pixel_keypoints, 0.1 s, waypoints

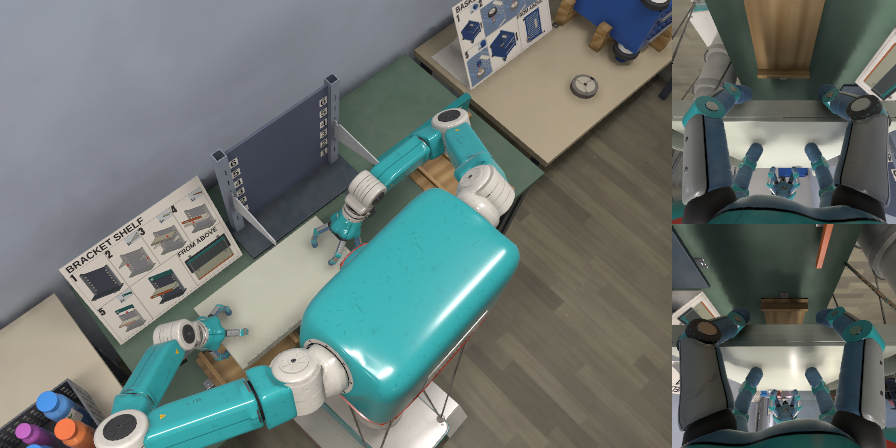R -11 64 1693, -40 68 61, 0 67 -75, 81, tips 0 -51 123, 49 0 123, 0 44 122, -44 0 122. L -260 258 1592, 37 9 92, -93 4 37, 81, tips 0 50 123, 49 0 123, 0 -44 122, -43 0 122. Base. Camera 1788, 1 -45 -89

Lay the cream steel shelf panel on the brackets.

R520465493501497491501532497t500510500i486500499m501493500r507500500 L376631497388628495419629499t500493500i492500500m500502501r502500501 B501500500
